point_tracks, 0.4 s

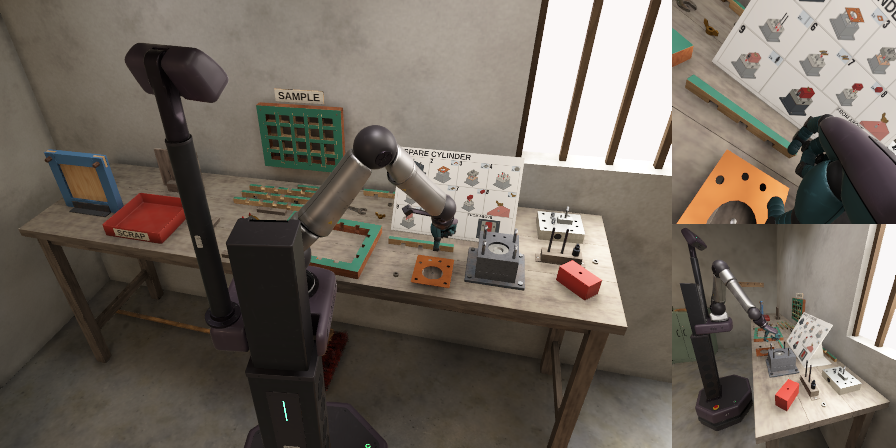R 323 62 1582, 5 82 57, 29 -55 78, 33, tips 15 14 111, 15 80 112, 6 43 74, -10 41 66, -21 39 59. Base. Camera 1055, -5 -82 -57
0: (438.6, 210.9, 1.514)
1: (434.8, 247.2, 1.562)
2: (437.0, 237.6, 1.603)
3: (0.015, 0.014, 0.111)
4: (0.015, 0.080, 0.112)
5: (0.006, 0.043, 0.074)
6: (-0.010, 0.041, 0.066)
7: (-0.021, 0.039, 0.059)
base: (0.000, 0.000, 0.000)

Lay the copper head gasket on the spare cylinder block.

0: (437.3, 218.2, 1.531)
1: (433.7, 253.9, 1.579)
2: (436.1, 243.9, 1.621)
3: (0.015, 0.013, 0.110)
4: (0.015, 0.081, 0.112)
5: (0.006, 0.044, 0.075)
7: (-0.021, 0.039, 0.060)
